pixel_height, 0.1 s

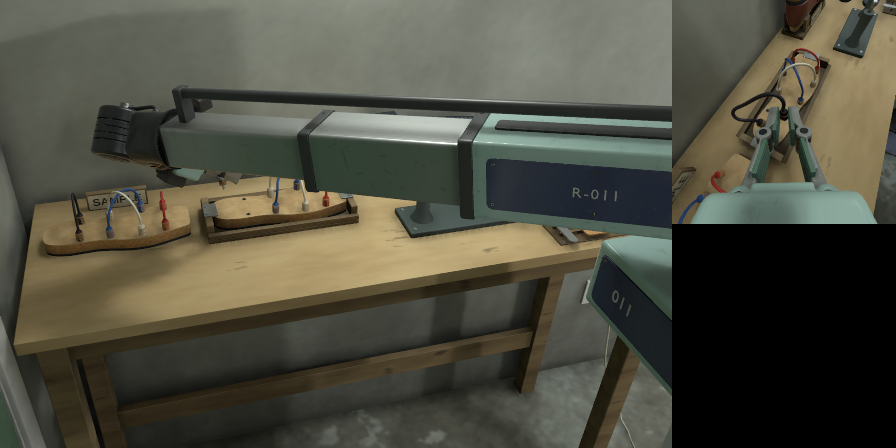R -171 585 1004, 58 59 57, 70 0 -71, 11. Camera 713, 1 57 82, 100 -2 0

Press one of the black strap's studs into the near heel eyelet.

R232166128503502497489
